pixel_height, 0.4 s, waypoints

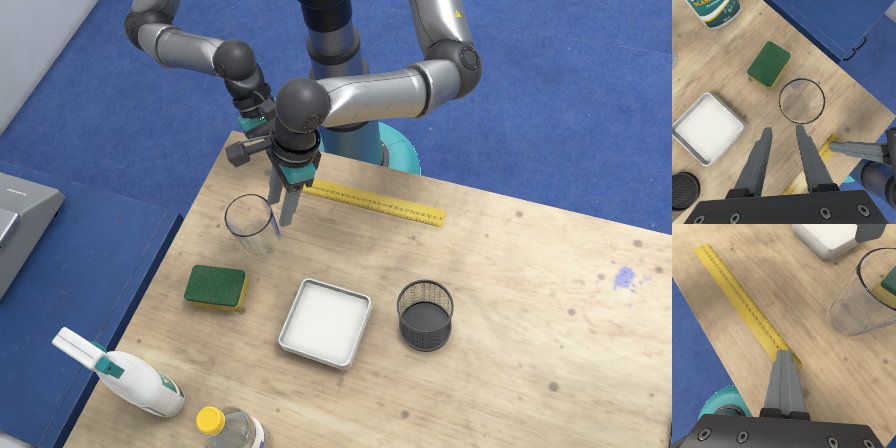R -206 920 602, 27 84 -48, -88 1 -47, 0. L -199 815 474, -33 94 -11, -45 -5 89, 34. Camera 938, -12 87 47, 99 13 0

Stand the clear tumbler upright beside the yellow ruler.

R291176013501500500501 L263219118500490500500
